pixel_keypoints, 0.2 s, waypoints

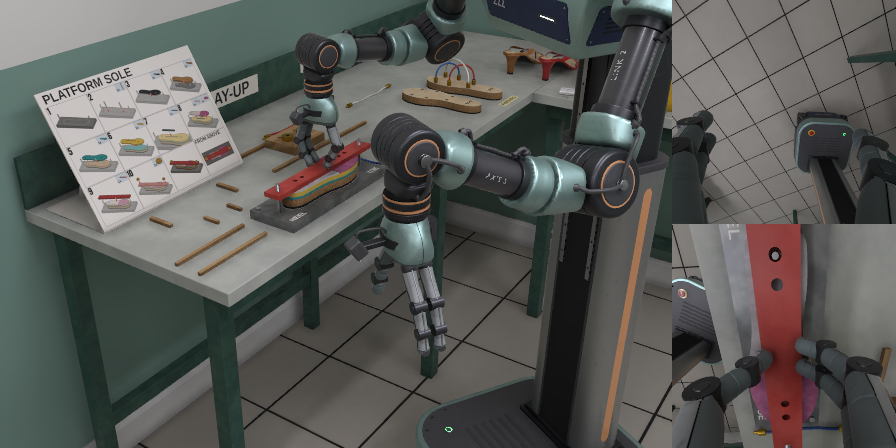R -35 -138 1749, 1 87 49, -81 -28 51, 21, tips 0 -20 146, 12 19 147, -12 19 147. L 90 116 1083, 2 88 47, -41 -42 81, 126, tips 0 75 145, 12 -74 147, -12 -74 147. Base. Camera 1584, -2 -88 -47

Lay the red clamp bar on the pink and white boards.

R482324500488405502478400498t500509496i500494497m500494497 L568511500541589500594673500 B500500500
